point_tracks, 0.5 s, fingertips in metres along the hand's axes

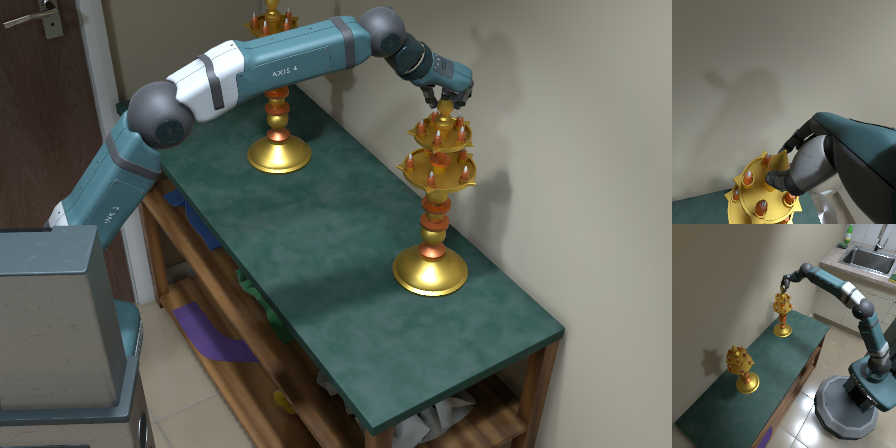R 192 -211 1566, 4 43 90, 99 7 -8, 14, tips 15 27 124, 15 66 125, 7 45 63. Base. Camera 1253, 0 -76 -65
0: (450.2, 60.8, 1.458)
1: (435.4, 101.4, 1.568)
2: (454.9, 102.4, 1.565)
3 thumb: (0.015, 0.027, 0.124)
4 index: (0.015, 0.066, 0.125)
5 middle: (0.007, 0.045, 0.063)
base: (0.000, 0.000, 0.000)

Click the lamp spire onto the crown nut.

0: (450.0, 60.0, 1.457)
1: (429.4, 100.4, 1.568)
2: (460.5, 102.1, 1.563)
3 thumb: (0.015, 0.014, 0.124)
4 index: (0.015, 0.080, 0.126)
5 middle: (0.007, 0.045, 0.070)
